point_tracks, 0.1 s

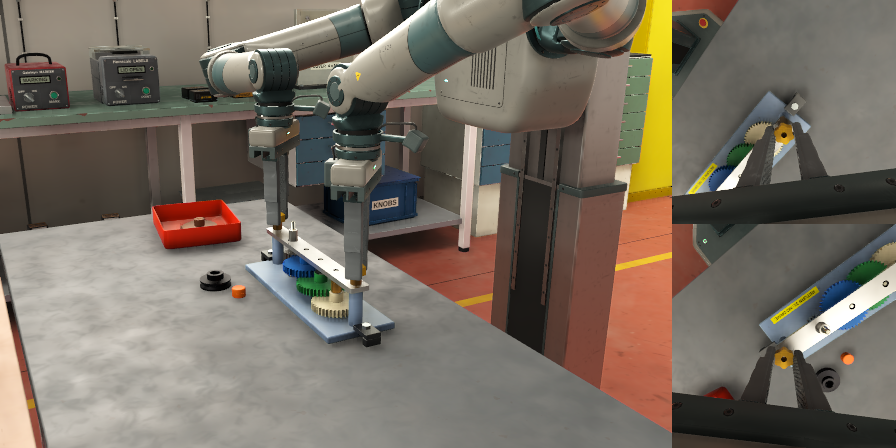R -106 -16 1305, 0 95 30, -28 29 -91, 27. L 30 63 1057, 0 95 30, -24 29 -93, 27. Base. Camera 1286, 0 -95 -30
0: (274.7, 149.1, 1.268)
1: (280.9, 210.6, 1.326)
2: (271.7, 217.9, 1.283)
10: (356.4, 186.7, 1.020)
11: (351.9, 271.5, 1.035)
12: (358.6, 260.3, 1.079)
base: (0.000, 0.000, 0.000)

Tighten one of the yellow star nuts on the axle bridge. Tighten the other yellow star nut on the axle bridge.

0: (275.5, 149.0, 1.268)
1: (282.9, 209.4, 1.333)
2: (270.0, 219.0, 1.276)
10: (355.8, 186.4, 1.021)
11: (350.1, 273.2, 1.028)
12: (359.4, 258.6, 1.086)
